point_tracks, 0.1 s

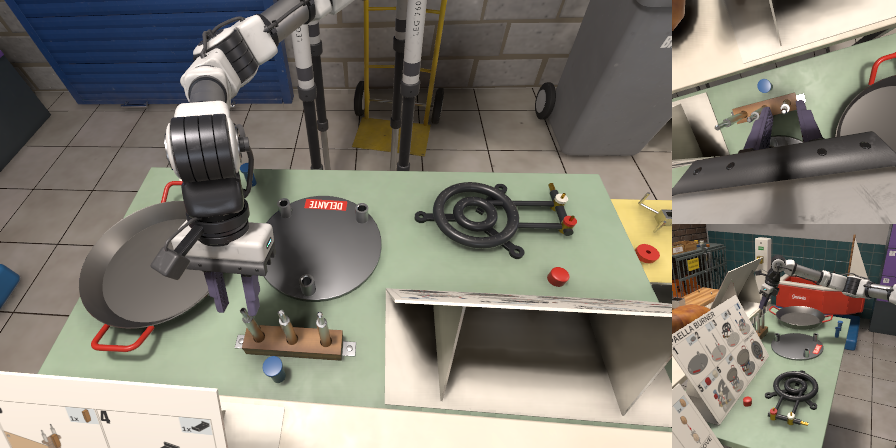R -135 108 512, 1 84 54, -99 -7 12, 34. Base. Camera 616, -7 -61 -79
0: (221.2, 229.3, 0.446)
1: (255.4, 303.9, 0.508)
2: (217.8, 300.2, 0.515)
base: (0.000, 0.000, 0.000)

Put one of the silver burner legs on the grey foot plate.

0: (230.4, 246.6, 0.467)
1: (262.1, 316.3, 0.529)
2: (225.9, 312.5, 0.536)
